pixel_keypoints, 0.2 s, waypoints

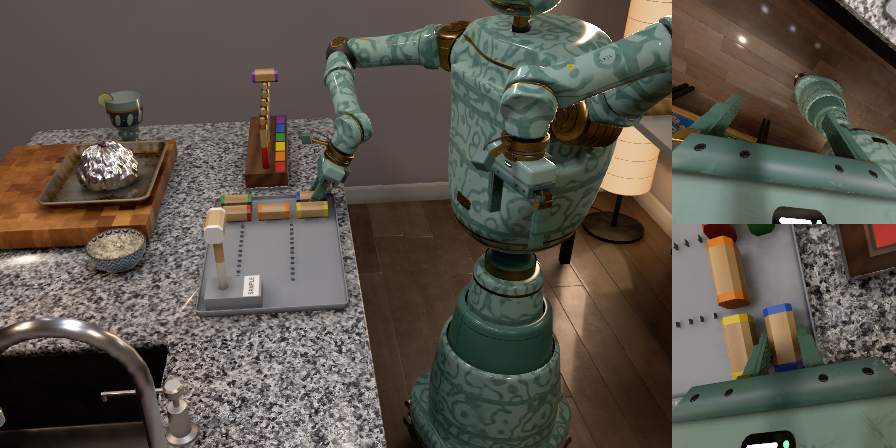R -59 -63 1686, -48 77 43, -7 -52 85, 34. L 285 -4 1088, 2 86 52, -34 -48 81, 110. Base. Camera 837, -2 -86 -52

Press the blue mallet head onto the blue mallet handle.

R498401500476464508475458491 L685394500655469500699526500 B500499500
